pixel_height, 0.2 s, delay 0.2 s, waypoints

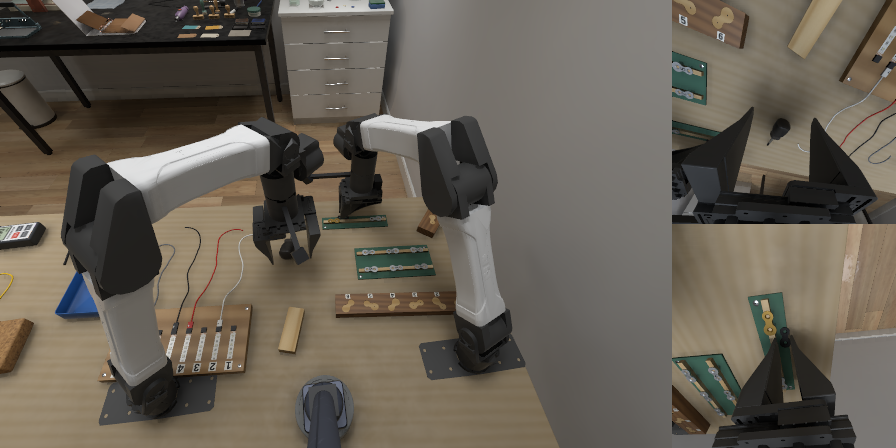R 16 612 535, -2 100 -3, -13 3 99, 17. L -92 529 342, 0 100 -5, -98 -1 -20, 75. Camera 640, 0 78 63, 100 0 0

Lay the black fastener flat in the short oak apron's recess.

R340210027502500502500 L290255110
